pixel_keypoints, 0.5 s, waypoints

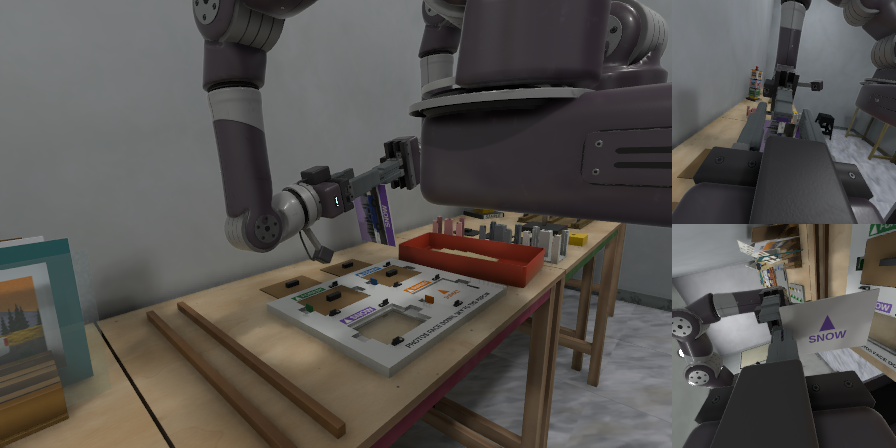R 69 -81 647, -69 41 -59, 22 90 37, 1. L 43 -81 623, 70 -39 60, 69 12 -72, 48. Base. Camera 300, -3 -98 -20

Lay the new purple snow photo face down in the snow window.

R574400432534468504537475509 L466427413525454483491447464 B500500500
